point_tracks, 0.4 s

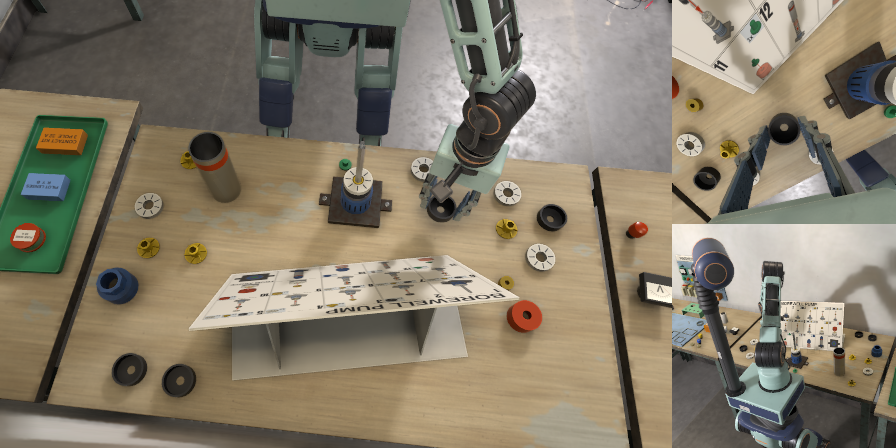R 197 -36 801, -2 40 91, -92 -37 14, 51. Base. Camera 784, 1 -40 -92
0: (461.3, 169.3, 0.691)
1: (461.4, 210.3, 0.796)
2: (424.3, 196.2, 0.806)
base: (0.000, 0.000, 0.000)

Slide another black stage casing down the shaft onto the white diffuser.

0: (445.5, 132.0, 0.614)
1: (446.9, 181.9, 0.719)
2: (408.3, 167.2, 0.729)
